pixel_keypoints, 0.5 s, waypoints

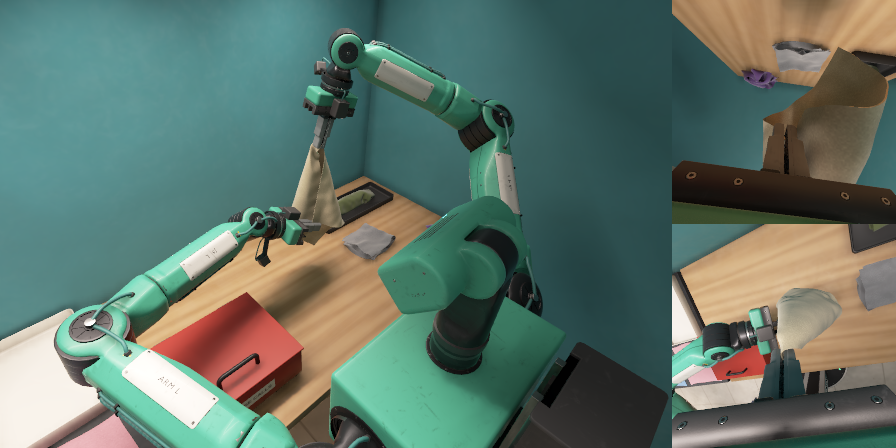R -38 -190 912, -28 81 51, 77 -13 63, 2. L -56 5 1037, 69 1 72, -62 -50 60, 2. Base. Camera 841, 3 -79 -61

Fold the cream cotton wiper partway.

R497301500478377498487377502 L442501500475497503481505498 B500500500
